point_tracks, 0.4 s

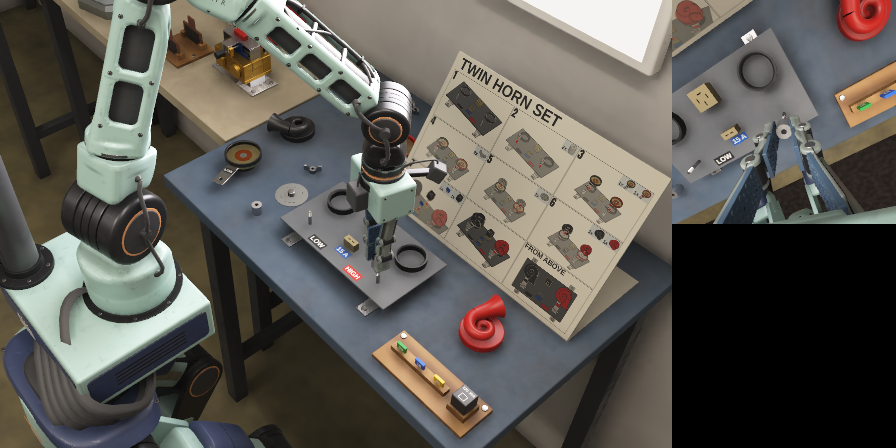R 66 48 1283, -1 69 72, 43 65 -63, 17. Base. Camera 1056, 1 -69 -72
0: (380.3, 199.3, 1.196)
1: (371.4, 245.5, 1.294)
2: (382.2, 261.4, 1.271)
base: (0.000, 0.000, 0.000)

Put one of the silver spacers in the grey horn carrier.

0: (381.2, 200.4, 1.198)
1: (374.1, 248.4, 1.293)
2: (382.0, 260.0, 1.276)
